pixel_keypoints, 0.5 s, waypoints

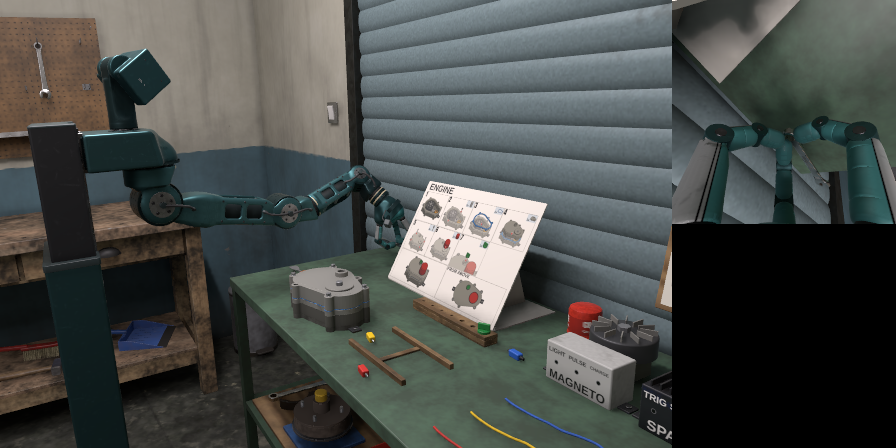R 196 63 1650, 34 86 38, -76 1 65, 7, tips 0 -8 135, 18 10 135, -5 3 136. Base. Camera 520, -5 -97 -24

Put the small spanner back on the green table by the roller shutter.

R551485502565536504560536500t500511490i480489490m516490481 B500500500
